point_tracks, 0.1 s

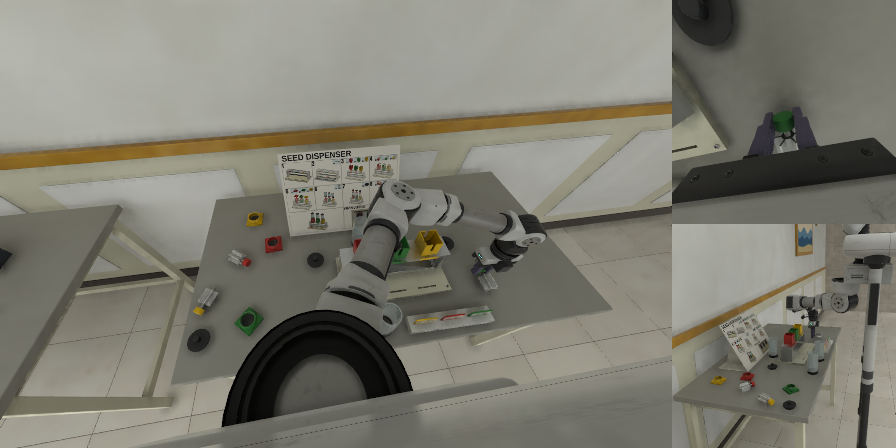R 474 152 736, 0 61 79, 99 -9 7, 25. Base. Head -8 52. Camera 708, 0 -61 -79
0: (500.4, 250.6, 0.641)
1: (472.5, 270.0, 0.735)
2: (485.6, 268.5, 0.738)
base: (0.000, 0.000, 0.000)
head: (-0.147, 0.911)

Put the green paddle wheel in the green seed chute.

0: (503.8, 245.0, 0.614)
1: (476.5, 267.2, 0.705)
2: (485.7, 263.2, 0.713)
